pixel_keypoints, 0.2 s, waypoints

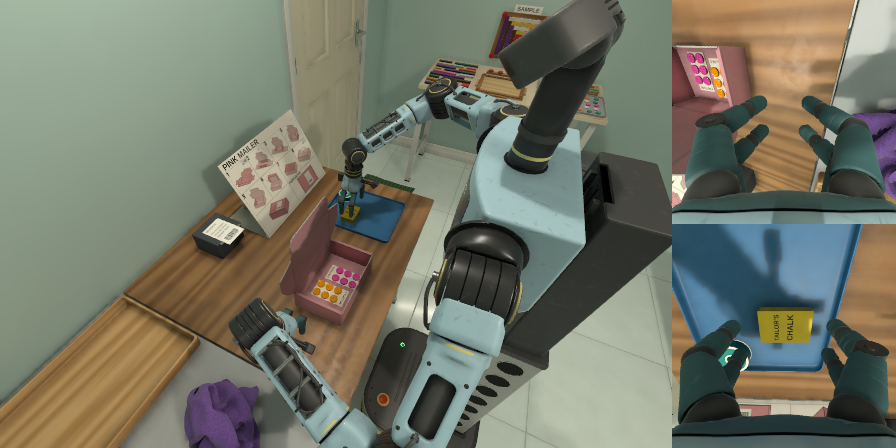R 58 -77 1190, 0 69 72, -40 66 -64, 89, tips 19 -53 132, 19 53 132, -19 53 132, -19 -52 132. L -108 267 760, 15 43 89, -41 85 -34, 35, tips 19 26 131, 19 -25 131, -19 -26 131, -19 26 131. Base. Camera 1636, 0 -69 -72

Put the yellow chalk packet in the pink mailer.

R516438519519464515510488521t500501500i500499500m500499500r500501500 L437659499448685500459652500t500500500i500500501m500500500r500501500 B501500500
